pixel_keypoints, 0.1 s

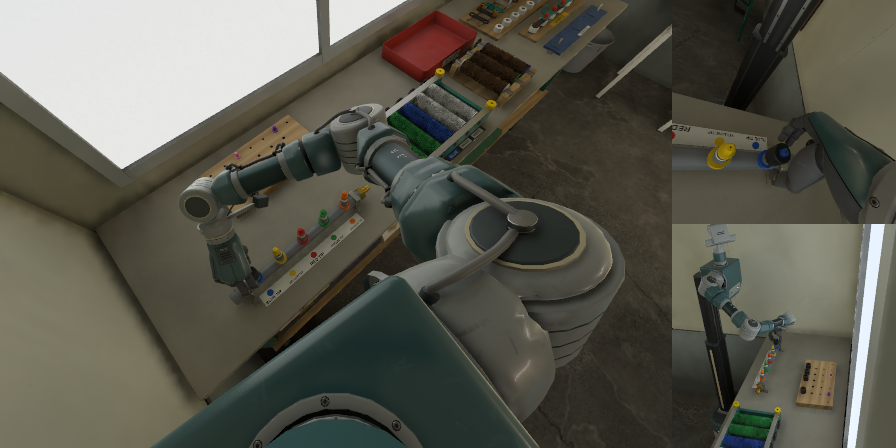R -212 120 648, -2 41 91, 31 87 -39, 44, tips 15 18 124, 24 77 125, 6 77 125, -10 40 66, -21 39 59. Base. Head -34 66. Camera 753, 0 -40 -91

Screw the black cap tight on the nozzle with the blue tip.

R396551499406558495421586505t500500500i500501500m500500500r500500500l500500500 B500500500
